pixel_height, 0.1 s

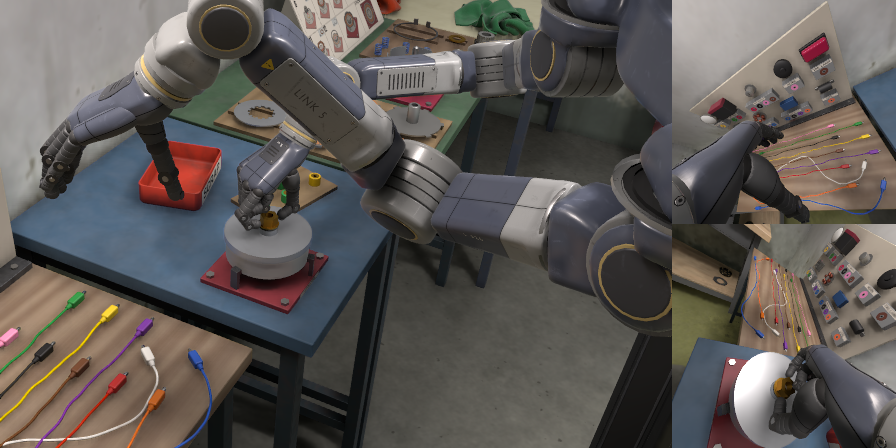R -36 712 978, 0 100 0, -77 0 -63, 19, tips 17 23 107, 17 71 107, 6 44 74, -10 40 66, -21 39 60. L -183 465 692, 0 100 0, 100 0 -8, 96, tips 15 12 123, 21 -106 124, 4 -106 125, -13 -107 122, -28 -104 102. Base. Camera 803, 6 58 81, 100 -9 0

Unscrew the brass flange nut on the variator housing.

R268224090501544499501t500500500i500501500m500500500l500500500 L118182337500500500500 B500500500
